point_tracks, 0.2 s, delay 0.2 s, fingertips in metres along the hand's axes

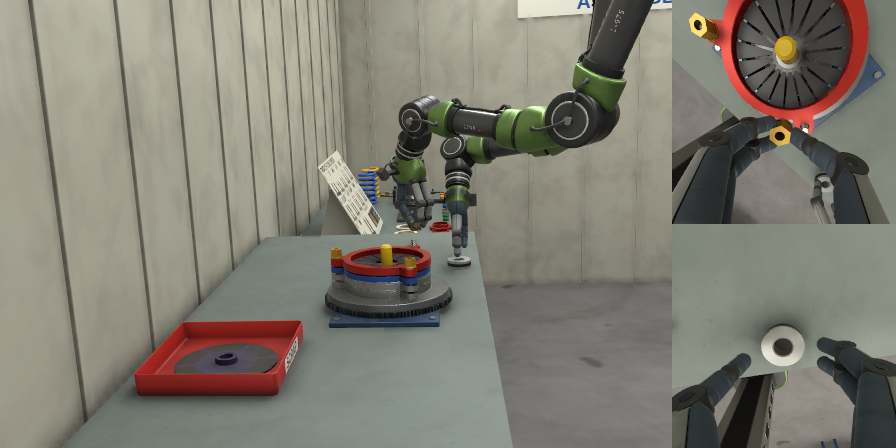R 306 55 1941, 5 98 20, 21 -21 95, 72, tips 0 -45 145, 12 44 146, -12 44 146. L 172 -5 1704, 13 99 8, -51 0 86, 11, tips 0 13 143, 12 -17 146, -12 -13 145. Base. Camera 519, -6 -98 -20
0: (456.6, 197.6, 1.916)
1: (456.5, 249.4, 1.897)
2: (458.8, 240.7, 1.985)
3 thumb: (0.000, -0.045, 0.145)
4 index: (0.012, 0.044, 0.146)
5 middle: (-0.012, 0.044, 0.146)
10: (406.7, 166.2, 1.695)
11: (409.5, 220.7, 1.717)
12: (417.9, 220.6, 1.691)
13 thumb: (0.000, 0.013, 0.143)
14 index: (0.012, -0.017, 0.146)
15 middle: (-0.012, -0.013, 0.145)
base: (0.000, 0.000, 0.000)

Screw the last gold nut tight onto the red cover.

0: (456.6, 197.6, 1.917)
1: (456.5, 249.4, 1.897)
2: (458.8, 240.7, 1.985)
3 thumb: (0.000, -0.046, 0.145)
10: (405.6, 172.9, 1.729)
11: (409.5, 226.1, 1.748)
12: (414.9, 226.2, 1.731)
13 thumb: (0.000, -0.006, 0.134)
14 index: (0.012, 0.004, 0.137)
15 middle: (-0.012, 0.002, 0.139)
